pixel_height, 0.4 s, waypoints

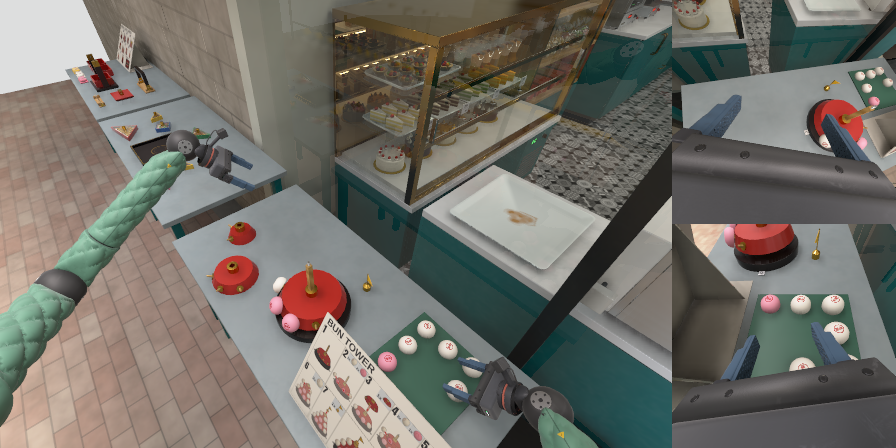R 293 860 346, -60 56 57, 63 -10 77, 71. L -286 625 883, 75 64 18, 23 0 -97, 110. Base. Camera 998, -1 69 72, 100 1 0

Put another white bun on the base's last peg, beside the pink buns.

R465389057504523519500 L248175373 B500500500
